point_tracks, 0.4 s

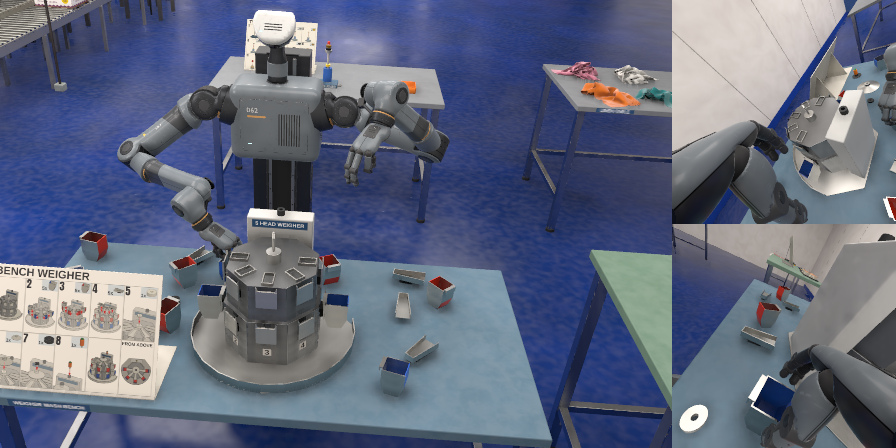R -323 102 1887, 4 75 66, 91 25 -34, 69, tips 17 4 124, 27 89 125, 6 90 125, -13 40 67. L 67 -132 1631, -4 86 50, 56 -40 73, 69, tips 17 -4 124, 27 -89 125, 6 -89 125, -13 -40 67. Base. Camera 1865, 5 -86 -51
0: (223.0, 227.1, 1.808)
1: (216.8, 252.6, 1.902)
2: (241.6, 260.5, 1.872)
3: (0.017, 0.004, 0.124)
4: (0.027, 0.089, 0.125)
5: (0.006, 0.090, 0.125)
6: (-0.013, 0.040, 0.067)
10: (363.0, 130.3, 1.571)
11: (368.9, 167.3, 1.664)
12: (351.2, 178.8, 1.599)
13: (0.017, -0.004, 0.124)
14: (0.027, -0.089, 0.125)
15: (0.006, -0.089, 0.125)
16: (-0.013, -0.040, 0.067)
base: (0.000, 0.000, 0.000)

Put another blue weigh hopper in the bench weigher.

0: (223.2, 231.8, 1.816)
1: (217.0, 257.0, 1.910)
2: (241.6, 265.0, 1.880)
3: (0.017, 0.003, 0.124)
4: (0.028, 0.089, 0.125)
10: (363.0, 130.3, 1.571)
11: (369.0, 167.3, 1.664)
12: (351.2, 178.8, 1.599)
14: (0.028, -0.089, 0.125)
